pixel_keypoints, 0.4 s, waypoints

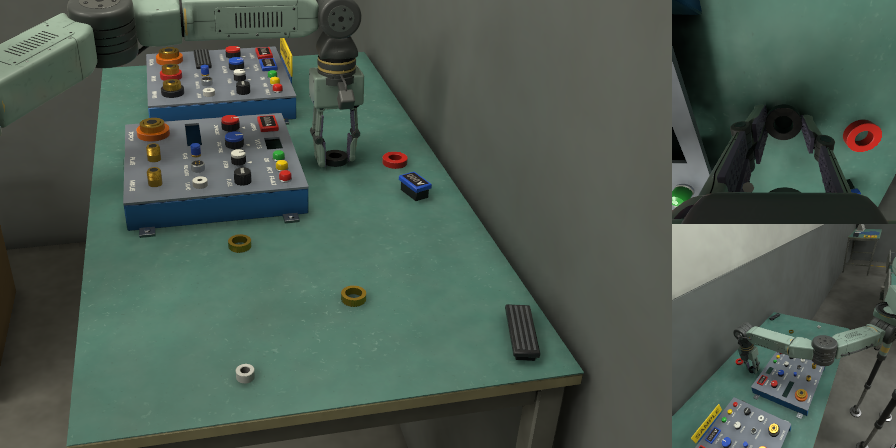R -1 -127 1434, -1 86 52, 98 -10 19, 42. Base. Camera 664, 1 -85 -52

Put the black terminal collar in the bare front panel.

R485228460469333462502329461 B500500500
